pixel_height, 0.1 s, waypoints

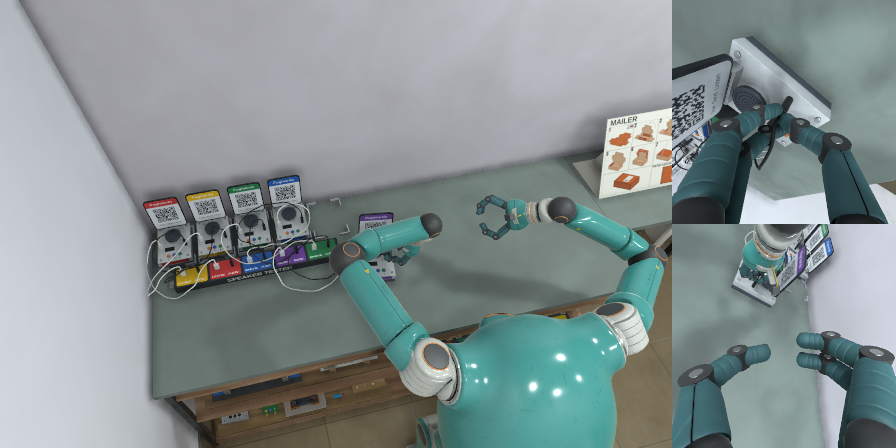R 419 1144 861, -78 55 29, -18 -64 74, 25, tips 0 -22 129, 12 20 131, -12 20 131. L 163 1309 833, -41 90 12, 53 34 -77, 0, tips 0 3 143, 12 -10 147, -12 -1 145. Base. Camera 1388, -1 80 59, 100 1 0

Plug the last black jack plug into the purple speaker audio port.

R478218245500500501501t500499500i500499500m500500500 L389255081499500500500t500483491i500516493m500513493 B500500500
